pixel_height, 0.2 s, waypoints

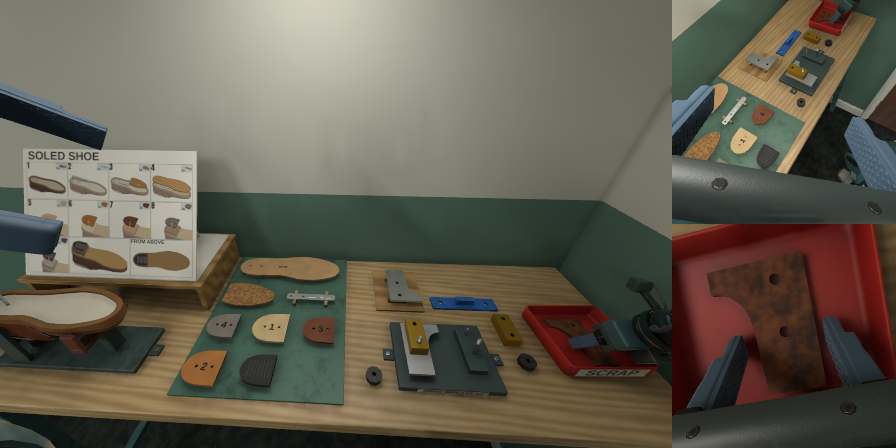R 550 511 330, 0 90 43, 100 -1 2, 64. L -188 65 170, 72 56 42, 35 23 -91, 110. Base. Camera 531, 0 54 84, 100 0 0

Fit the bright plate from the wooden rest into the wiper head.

R596338036500500500503 L062172466
